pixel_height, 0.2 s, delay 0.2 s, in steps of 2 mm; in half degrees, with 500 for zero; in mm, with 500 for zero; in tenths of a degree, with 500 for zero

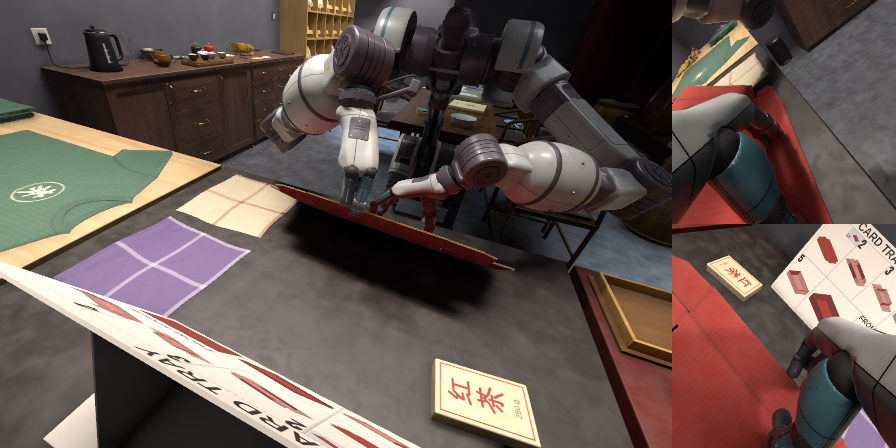R 67 294 519, 2 98 18, -9 18 -98, 27, tips 24 25 133, 24 91 136, 9 55 93. L 212 430 650, -4 100 0, 90 3 -43, 119, tips 21 14 151, 30 -128 154, 6 -130 155. Base. Camera 1271, 5 56 83, 100 -10 0

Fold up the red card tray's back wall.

R349216474500499500498t500499500i500496500m500500501 L399229413500500497488t498495501i500499500m499500502 B500500500
